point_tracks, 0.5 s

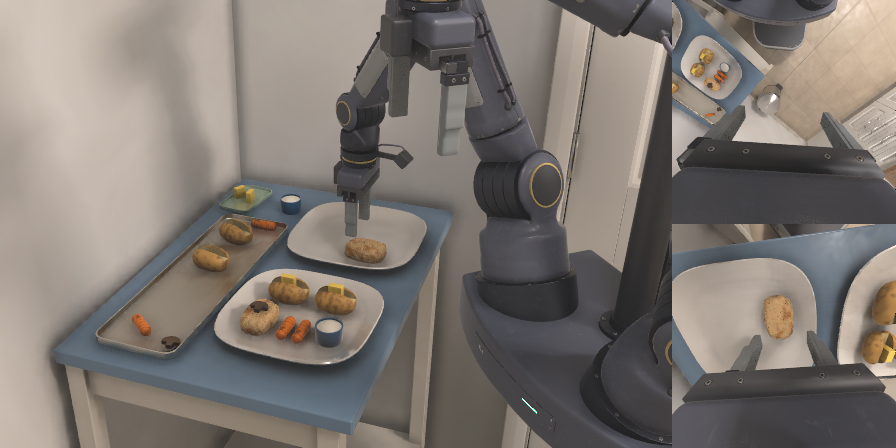R 41 -5 1488, -1 89 46, -35 43 -83, 65. L 90 -106 823, -1 89 46, 34 43 -83, 110. Base. Camera 766, 1 -89 -46
0: (358.3, 162.2, 1.433)
1: (363.9, 211.4, 1.523)
2: (349.4, 230.2, 1.453)
10: (427.7, 5.9, 0.767)
11: (449.7, 143.5, 0.769)
12: (395.6, 103.0, 0.877)
base: (0.000, 0.000, 0.000)

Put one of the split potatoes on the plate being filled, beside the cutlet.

0: (292.8, 155.5, 1.410)
1: (304.4, 205.7, 1.500)
2: (284.0, 224.4, 1.432)
10: (427.3, 6.2, 0.767)
11: (449.1, 143.9, 0.768)
12: (395.0, 103.2, 0.877)
